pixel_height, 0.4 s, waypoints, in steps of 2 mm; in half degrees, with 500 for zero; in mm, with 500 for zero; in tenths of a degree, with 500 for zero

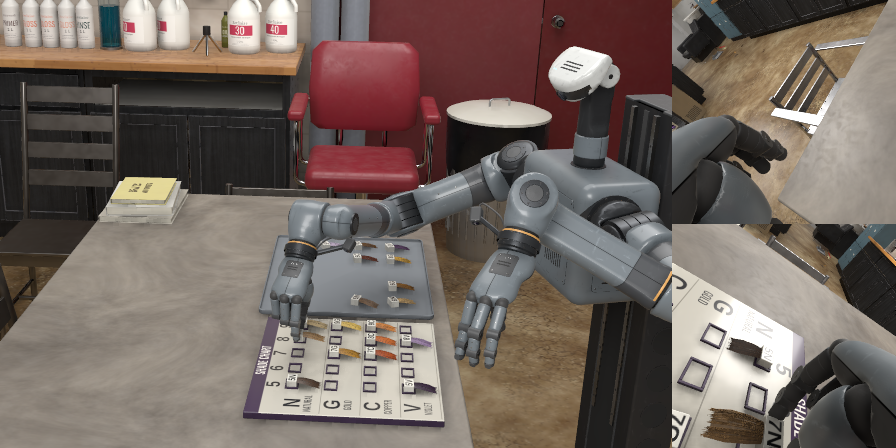R -59 806 1607, -1 100 -4, -33 -4 -94, 11, tips 17 27 123, 25 63 125, 6 45 64, -14 43 56. L 237 631 1242, 0 100 0, 54 0 84, 96, tips 17 13 122, 29 -106 123, 6 -107 125, -18 -107 121. Base. Camera 1633, 1 34 94, 100 -2 0

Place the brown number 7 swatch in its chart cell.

R295338404500499500489t502512497i499489497m500500501r500500500 L483337501 B500500500
